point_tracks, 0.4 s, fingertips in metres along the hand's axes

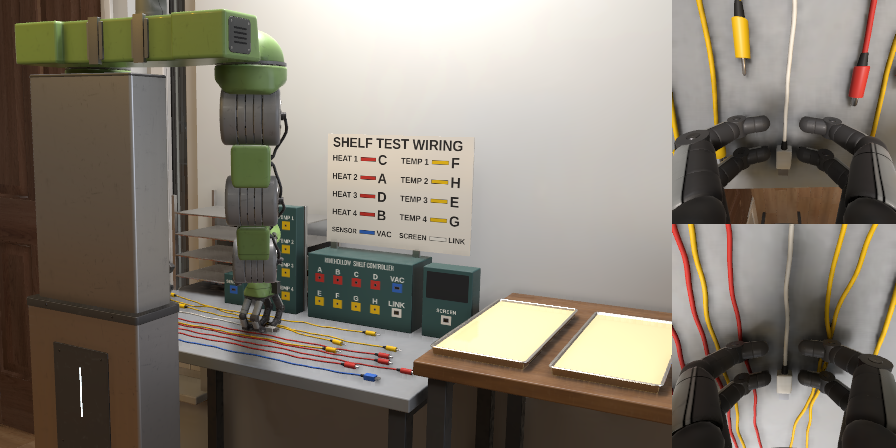R -191 274 1932, -1 99 15, 49 -12 86, 29, tips 18 -22 130, 18 22 130, -18 22 130, -18 -22 130. L -534 237 2153, -2 99 14, -53 11 -84, 28, tips 18 22 130, 18 -22 130, -18 -22 130, -18 22 130. Base. Camera 1351, 1 -99 -14
0: (260.9, 283.6, 1.915)
1: (255.5, 331.4, 1.911)
2: (266.4, 326.8, 1.953)
3 thumb: (0.018, -0.022, 0.130)
4 index: (0.018, 0.022, 0.130)
5 middle: (-0.018, 0.022, 0.130)
6 ring: (-0.018, -0.022, 0.130)
10: (148.6, 264.5, 2.136)
11: (143.1, 307.2, 2.133)
12: (155.5, 303.8, 2.173)
13 thumb: (0.018, 0.022, 0.130)
14 index: (0.018, -0.022, 0.130)
15 middle: (-0.018, -0.022, 0.130)
16 ring: (-0.018, 0.022, 0.130)
base: (0.000, 0.000, 0.000)

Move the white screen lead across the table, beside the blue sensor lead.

0: (260.9, 284.3, 1.915)
1: (255.9, 331.9, 1.913)
2: (266.1, 327.6, 1.952)
3 thumb: (0.018, -0.020, 0.130)
4 index: (0.018, 0.019, 0.130)
5 middle: (-0.018, 0.019, 0.130)
6 ring: (-0.018, -0.019, 0.130)
10: (148.7, 265.2, 2.135)
11: (143.5, 307.7, 2.134)
12: (155.3, 304.5, 2.172)
13 thumb: (0.018, 0.020, 0.130)
14 index: (0.018, -0.020, 0.130)
15 middle: (-0.018, -0.020, 0.130)
16 ring: (-0.018, 0.019, 0.130)
